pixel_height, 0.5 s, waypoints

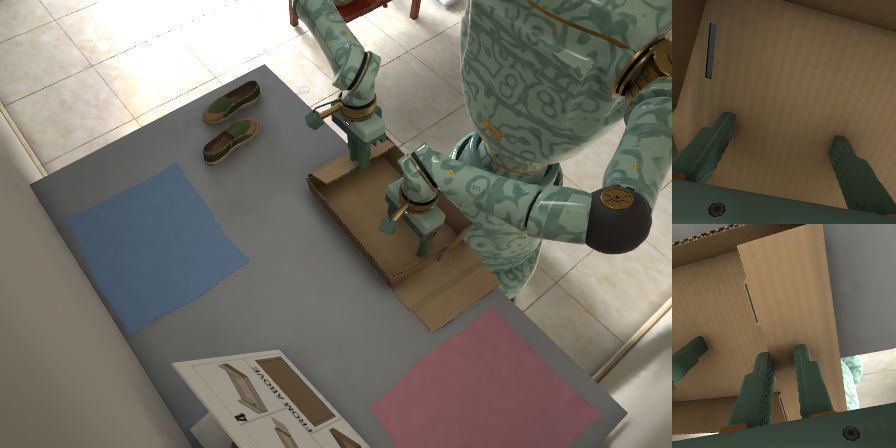R 63 842 672, 8 99 -11, -57 14 81, 19. L 159 911 538, -1 100 0, -59 0 81, 80. Base. Camera 926, 2 85 52, 100 -2 0

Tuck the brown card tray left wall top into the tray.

R358159078500500499481 L406236005500500500501 B500500500
